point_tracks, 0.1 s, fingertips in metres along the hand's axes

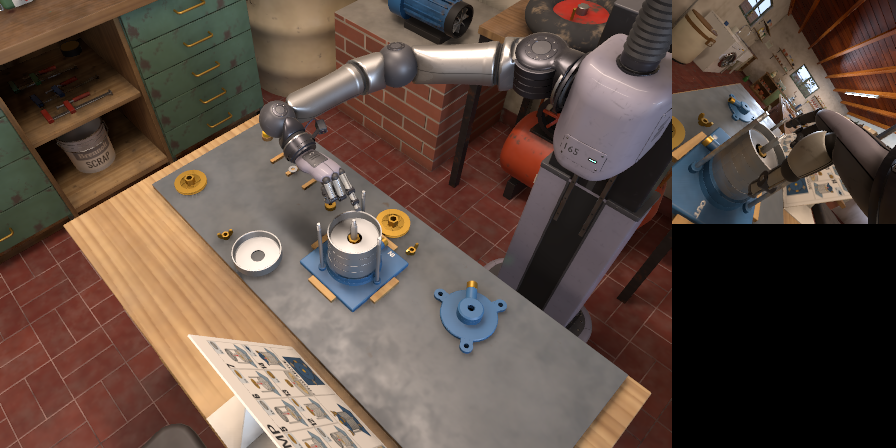R 10 -40 976, 33 84 42, 56 19 -81, 61, tips 13 -11 103, 13 89 104, 5 37 62, -9 34 56. Base. Camera 1755, -3 -62 -78
0: (318.7, 145.1, 0.925)
1: (328.8, 198.9, 1.009)
2: (352.9, 205.3, 0.943)
3 thumb: (0.013, -0.011, 0.103)
4 index: (0.013, 0.089, 0.104)
5 middle: (0.005, 0.037, 0.062)
6 ring: (-0.009, 0.034, 0.056)
base: (0.000, 0.000, 0.000)

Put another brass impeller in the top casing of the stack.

0: (319.8, 143.2, 0.922)
1: (329.9, 196.9, 1.006)
2: (353.1, 203.9, 0.942)
3 thumb: (0.013, -0.009, 0.104)
4 index: (0.013, 0.085, 0.105)
5 middle: (0.005, 0.036, 0.063)
